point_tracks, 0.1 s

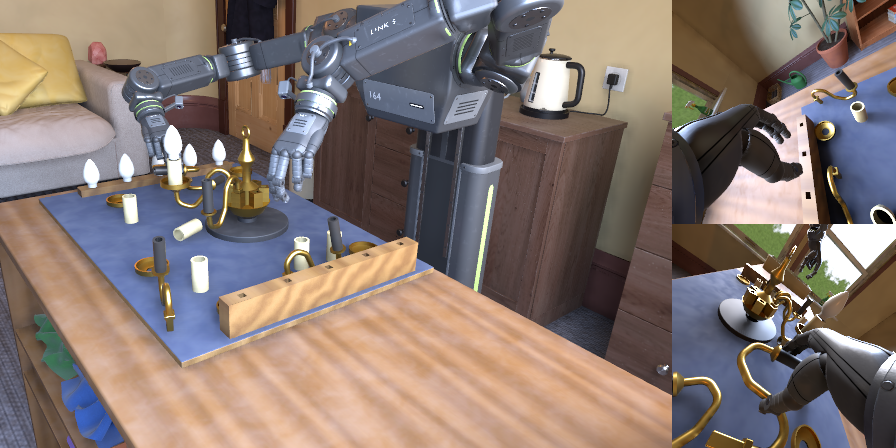R -357 -125 1313, 15 95 26, 45 17 -87, 70, tips 13 0 105, 20 82 105, 5 83 105, -9 36 47, -18 35 43. L -71 -53 922, -4 91 40, 45 -34 82, 36, tips 13 -15 105, 20 -64 106, 5 -64 105, -8 -34 56, -18 -33 50. Base. Camera 521, 4 -92 -40
0: (159.1, 110.7, 1.281)
1: (167.0, 164.1, 1.352)
2: (175.9, 167.8, 1.273)
3: (0.013, 0.000, 0.105)
4: (0.020, 0.082, 0.105)
5: (0.005, 0.083, 0.105)
6: (-0.009, 0.036, 0.047)
7: (-0.018, 0.035, 0.043)
10: (289.3, 110.9, 0.874)
11: (297.8, 183.1, 0.945)
12: (278.9, 194.0, 0.899)
13: (0.013, -0.015, 0.105)
14: (0.020, -0.064, 0.106)
15: (0.005, -0.064, 0.105)
16: (-0.008, -0.034, 0.056)
17: (-0.018, -0.033, 0.050)
base: (0.000, 0.000, 0.000)

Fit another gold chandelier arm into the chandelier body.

0: (172.9, 105.0, 1.286)
1: (176.8, 162.1, 1.331)
2: (189.3, 159.5, 1.269)
3: (0.015, 0.025, 0.103)
4: (0.019, 0.070, 0.106)
5: (0.005, 0.069, 0.105)
7: (-0.018, 0.035, 0.042)
10: (289.4, 110.9, 0.874)
11: (297.9, 183.1, 0.945)
12: (278.9, 194.0, 0.899)
17: (-0.018, -0.033, 0.051)
